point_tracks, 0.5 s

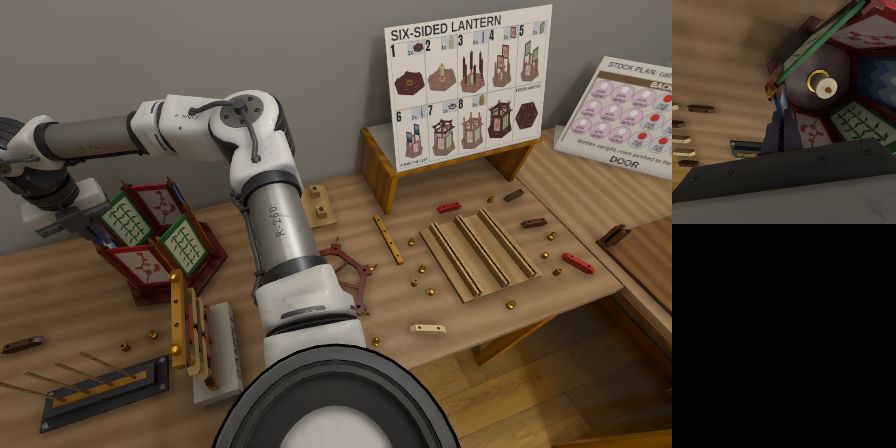R -465 29 620, 0 62 79, 79 -48 38, 3. Base. Head 0 52. Camera 680, 0 -62 -79
0: (58.3, 196.5, 0.526)
1: (93.8, 240.8, 0.616)
2: (106.5, 235.0, 0.625)
base: (0.000, 0.000, 0.000)
head: (0.001, 0.908)

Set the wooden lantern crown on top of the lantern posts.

0: (59.1, 197.2, 0.527)
1: (82.4, 246.8, 0.609)
2: (118.4, 230.3, 0.634)
head: (0.000, 0.906)
